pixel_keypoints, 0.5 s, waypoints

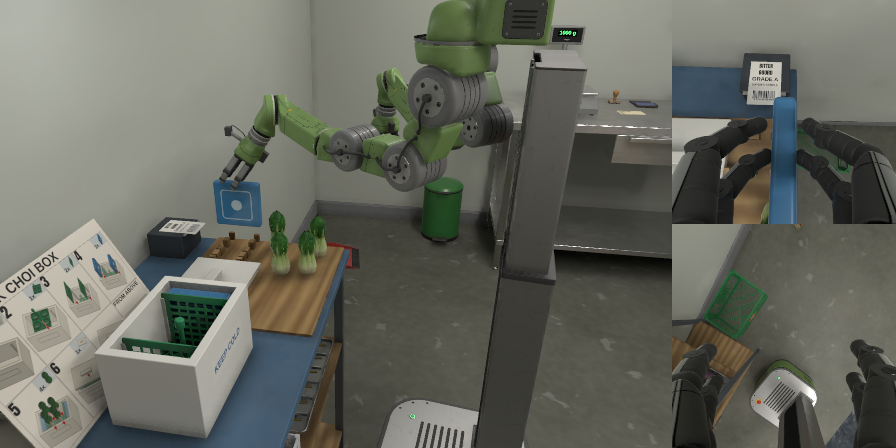R 156 -236 1799, -6 83 55, 93 -16 33, 126, tips 18 -74 147, 18 74 147, -18 74 147, -18 -74 147. L -299 -127 1511, -55 70 46, 19 -43 88, 33, tips 18 24 147, 18 -24 147, -18 -18 147, -18 19 147. Base. Camera 759, -1 -90 -44

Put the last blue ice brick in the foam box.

R548347500i500500500 L408379434391424440383436432t500500500i500500500m500515494r500484494 B500500500
